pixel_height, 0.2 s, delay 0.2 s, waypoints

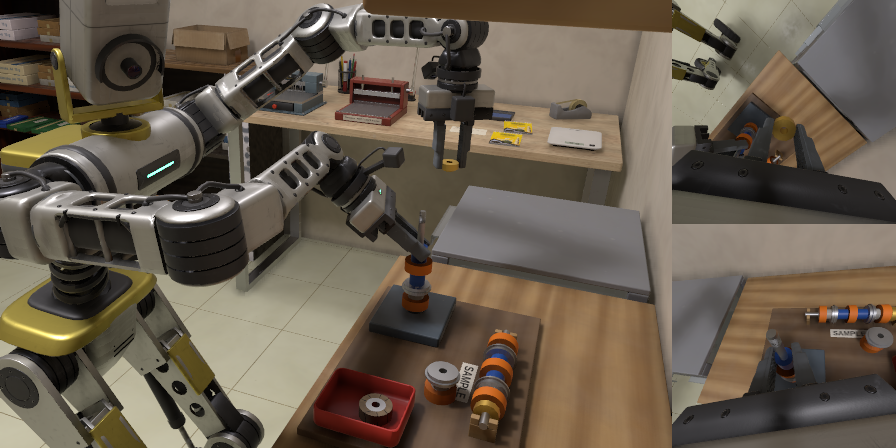R 137 414 834, 76 64 -8, -10 0 -99, 22. L 196 319 971, 0 100 0, 99 0 14, 29. Base. Camera 554, 1 41 91, 100 -2 0

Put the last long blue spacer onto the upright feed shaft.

R418246140500500499536 L449159234500500500471 B499500500
